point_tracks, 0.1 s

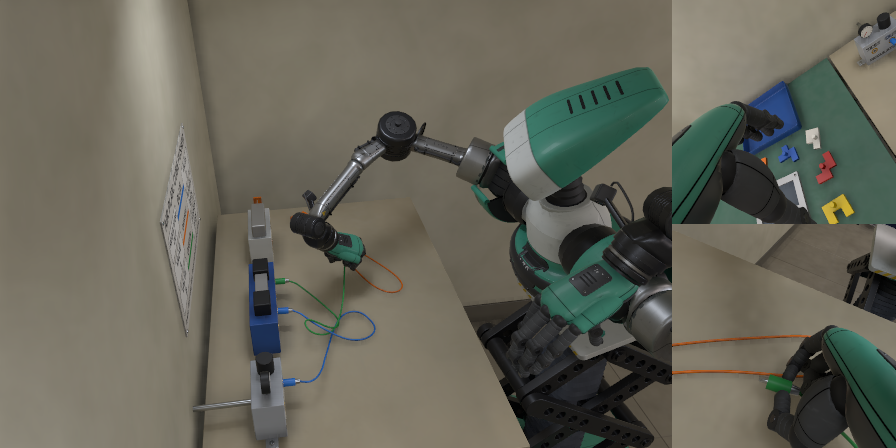R 21 95 1485, -8 58 81, 98 -9 16, 2, tips 18 34 106, 18 59 107, 6 44 63, -10 43 56, -22 42 51. L 289 160 769, 3 84 54, 97 -15 18, 96, tips 15 12 123, 21 -106 124, 4 -106 125, -13 -107 122, -28 -104 102. Base. Camera 939, -3 -84 -54
0: (348.3, 233.7, 1.387)
1: (339.1, 260.8, 1.483)
2: (347.8, 260.0, 1.487)
3: (0.018, 0.034, 0.106)
4: (0.018, 0.059, 0.107)
5: (0.006, 0.044, 0.063)
6: (-0.010, 0.043, 0.056)
7: (-0.022, 0.042, 0.051)
10: (572.6, 272.8, 0.704)
11: (594.7, 337.2, 0.780)
12: (514.6, 353.8, 0.759)
13: (0.015, 0.012, 0.123)
14: (0.021, -0.106, 0.124)
15: (0.004, -0.106, 0.125)
16: (-0.013, -0.107, 0.122)
17: (-0.028, -0.104, 0.102)
base: (0.000, 0.000, 0.000)

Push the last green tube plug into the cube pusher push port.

0: (348.3, 225.7, 1.387)
1: (336.0, 254.3, 1.479)
2: (343.4, 252.9, 1.485)
3: (0.018, 0.042, 0.102)
4: (0.020, 0.052, 0.104)
10: (572.8, 272.8, 0.704)
11: (594.7, 337.2, 0.780)
12: (514.6, 353.8, 0.759)
